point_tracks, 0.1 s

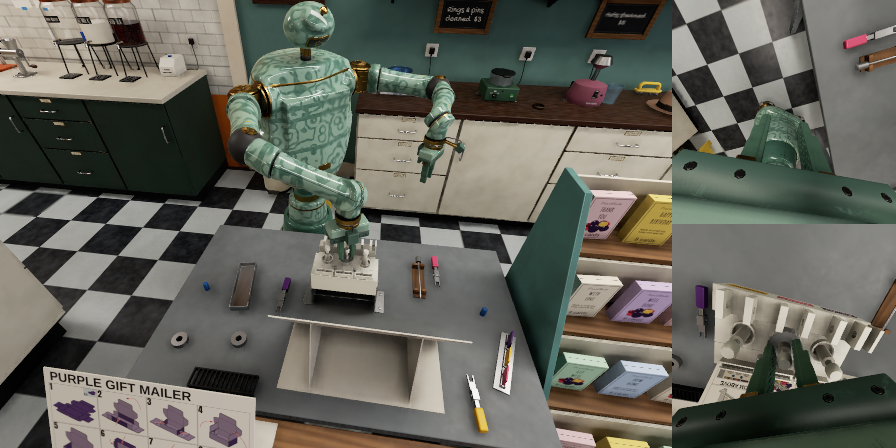R 30 86 930, -1 76 65, 94 -21 26, 21. L 322 -169 1146, -1 76 66, -61 51 -60, 34. Base. Camera 858, 1 -76 -66
0: (346.6, 221.0, 0.851)
1: (338.7, 254.2, 0.924)
2: (352.0, 250.9, 0.935)
10: (432.3, 144.9, 1.067)
11: (421.8, 178.9, 1.129)
12: (428.4, 172.5, 1.162)
base: (0.000, 0.000, 0.000)

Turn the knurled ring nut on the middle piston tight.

0: (346.6, 222.9, 0.855)
1: (338.4, 255.4, 0.930)
2: (352.0, 252.7, 0.938)
10: (432.2, 144.9, 1.067)
11: (421.7, 178.9, 1.129)
12: (428.4, 172.5, 1.162)
